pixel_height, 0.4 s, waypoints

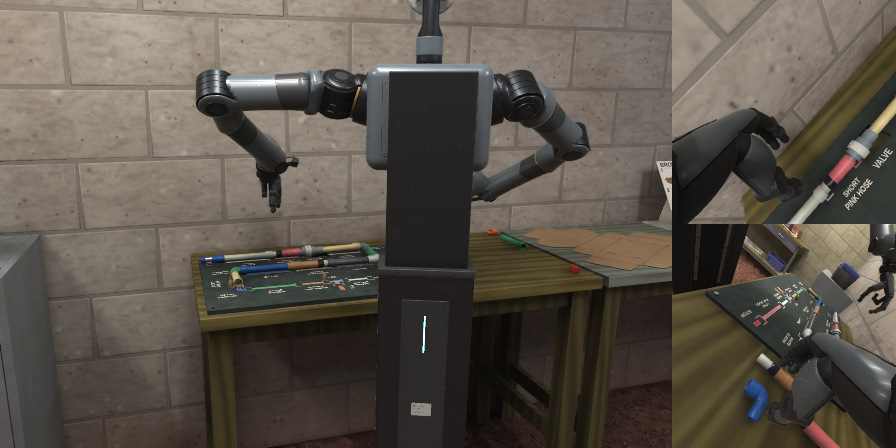R 351 472 1764, 0 100 -1, -93 0 -36, 56, tips 17 10 123, 27 83 125, 6 83 124, -13 40 66. L -197 359 1787, -1 100 0, 4 0 -100, 56, tips 16 -11 123, 27 -83 124, 6 -83 124, -13 -40 67. Base. Camera 543, 0 23 97, 100 0 0

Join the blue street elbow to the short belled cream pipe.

R445243067500500500499t500502500i500499500m500499500r500501499 L273205184500500500501t500500500i500500500m500500500r500500500
